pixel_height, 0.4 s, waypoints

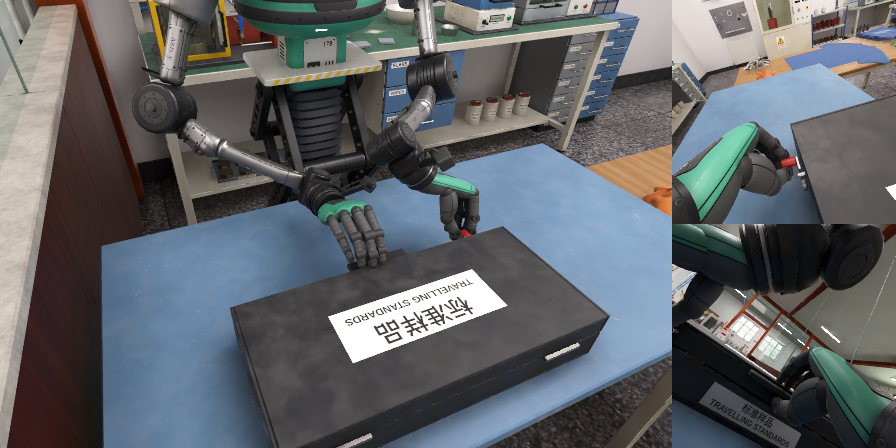R 64 466 510, 34 52 -79, 21 -86 -47, 20, tips 14 29 125, 21 64 126, 4 64 125, -13 65 121, -27 67 109. L 231 489 598, 22 91 -35, -87 2 -49, 0, tips 15 -41 123, 20 -51 125, 4 -49 123, -13 -48 122, -28 -50 110. Base. Camera 546, 0 61 79, 100 -1 0

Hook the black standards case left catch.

R373261078500500500498t500500500i500499499m500498500r500500500l500500500 L459235063503500492500t503485494i500509496m500501500r500500500l500500500 B500500500
